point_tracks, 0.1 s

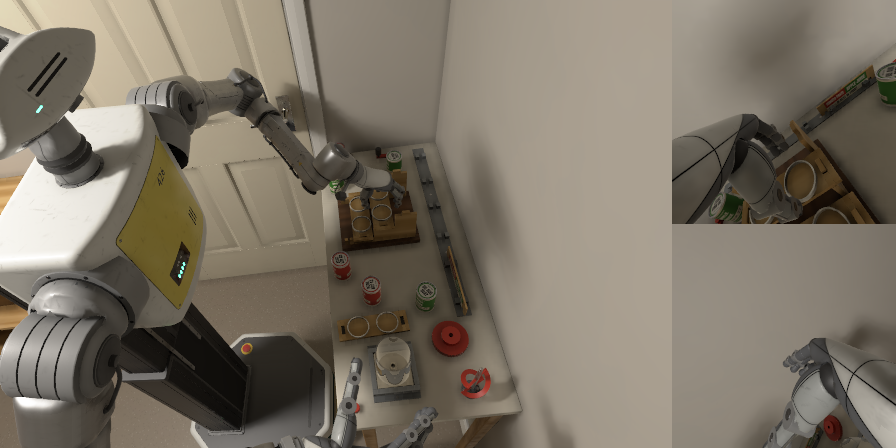R 80 240 598, 53 -72 45, 82 57 -5, 104, tips 9 -10 133, 25 112 135, 7 113 135, -11 113 131. L 135 -58 1225, 17 54 82, -98 17 9, 70, tips 12 -8 134, 26 -93 135, 6 -93 135, -11 -43 70. Base. Camera 1894, -11 -59 -80
0: (347.2, 473.0, 0.544)
1: (355.2, 364.8, 0.602)
2: (426.5, 416.2, 0.595)
3: (0.009, -0.010, 0.133)
4: (0.025, 0.112, 0.135)
5: (0.007, 0.113, 0.135)
6: (-0.011, 0.113, 0.131)
10: (377.3, 177.4, 1.127)
11: (365.8, 205.9, 1.229)
12: (396.0, 200.6, 1.221)
13: (0.012, -0.008, 0.134)
14: (0.026, -0.093, 0.135)
15: (0.006, -0.093, 0.135)
16: (-0.011, -0.043, 0.070)
base: (0.000, 0.000, 0.000)

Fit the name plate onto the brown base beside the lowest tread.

0: (347.3, 473.1, 0.544)
1: (355.3, 364.9, 0.601)
2: (426.5, 416.2, 0.595)
10: (379.2, 174.5, 1.109)
11: (367.2, 203.7, 1.212)
12: (397.9, 198.3, 1.204)
13: (0.011, -0.008, 0.134)
